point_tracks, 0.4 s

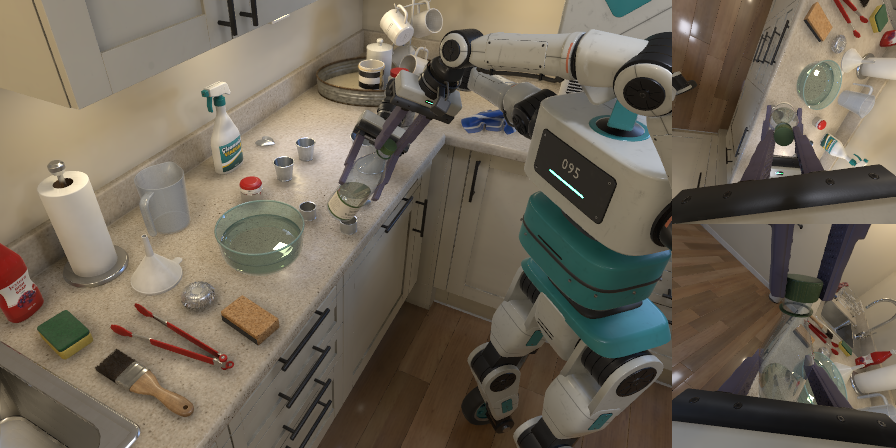R 54 -83 1130, -39 89 -22, -88 -43 -18, 74. L 111 -165 1044, -40 51 76, -91 -24 -33, 33. Camera 807, -1 -79 -61
0: (378.9, 140.5, 1.156)
1: (377.2, 195.3, 1.138)
2: (340.8, 176.8, 1.121)
10: (418.7, 104.2, 0.952)
11: (376.8, 140.2, 1.035)
12: (399.3, 147.6, 1.052)

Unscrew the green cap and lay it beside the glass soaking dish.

0: (379.1, 140.2, 1.156)
1: (375.3, 194.1, 1.138)
2: (343.0, 177.5, 1.122)
10: (423.9, 98.1, 0.940)
11: (388.3, 137.4, 1.028)
12: (396.8, 140.3, 1.034)
